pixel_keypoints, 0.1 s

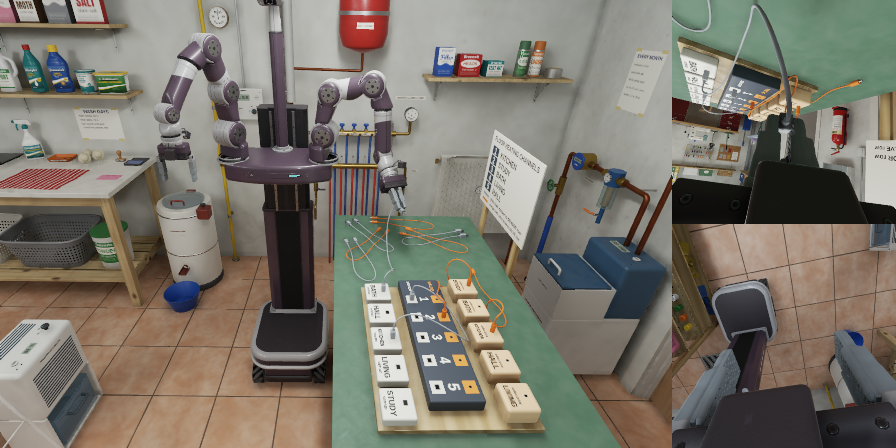R -559 -167 1335, -1 88 48, -100 -1 -1, 94. L 246 -67 1423, 26 92 -30, 94 -16 31, 12. Base. Camera 823, 1 -88 -48

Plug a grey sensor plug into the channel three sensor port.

R337380500 L553431500566471499560473501 B500500500
